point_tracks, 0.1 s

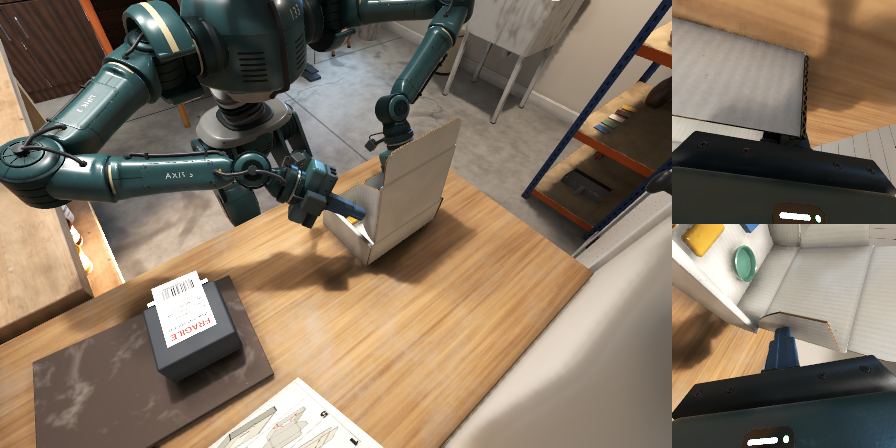R 42 -21 618, 88 34 33, 45 -78 -43, 0. L 190 -81 822, 30 87 39, 77 -47 44, 9. Base. Camera 610, 5 -62 -78
0: (298.8, 188.3, 0.579)
1: (354.5, 215.9, 0.622)
2: (359.5, 207.5, 0.613)
10: (399.8, 145.2, 0.775)
11: (414.2, 188.6, 0.828)
12: (406.6, 193.4, 0.815)
base: (0.000, 0.000, 0.000)

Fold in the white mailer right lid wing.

0: (316.6, 180.1, 0.592)
1: (369.6, 212.1, 0.627)
2: (375.1, 203.7, 0.619)
10: (399.3, 146.7, 0.777)
11: (412.8, 190.2, 0.830)
12: (407.6, 193.7, 0.821)
